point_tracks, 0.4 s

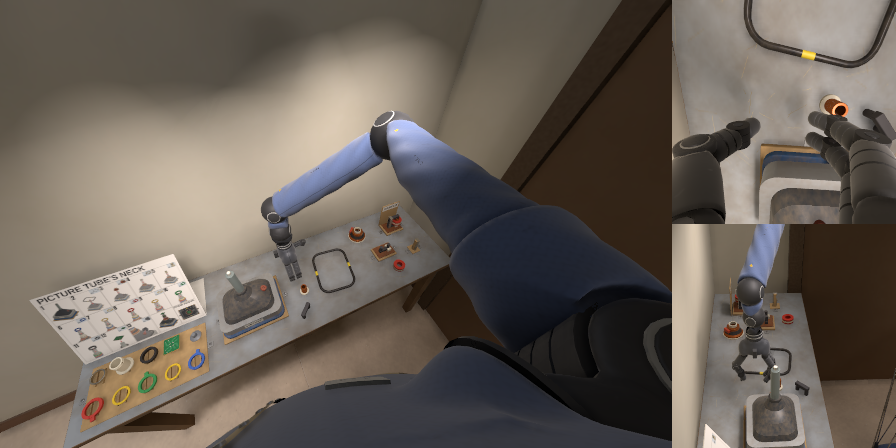R -199 197 1005, 1 66 75, 44 67 -59, 62, tips 0 -43 177, 15 41 178, -15 41 178. Base. Camera 971, 0 -66 -75
0: (286.0, 251.8, 0.915)
1: (287.6, 259.8, 1.029)
2: (293.6, 274.2, 0.981)
3: (0.000, -0.043, 0.177)
4: (0.015, 0.041, 0.178)
5: (-0.015, 0.041, 0.178)
base: (0.000, 0.000, 0.000)

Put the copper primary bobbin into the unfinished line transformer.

0: (292.2, 259.2, 0.894)
1: (294.6, 267.1, 1.006)
2: (298.1, 281.2, 0.961)
3: (0.000, -0.037, 0.177)
4: (0.015, 0.036, 0.178)
5: (-0.015, 0.036, 0.178)
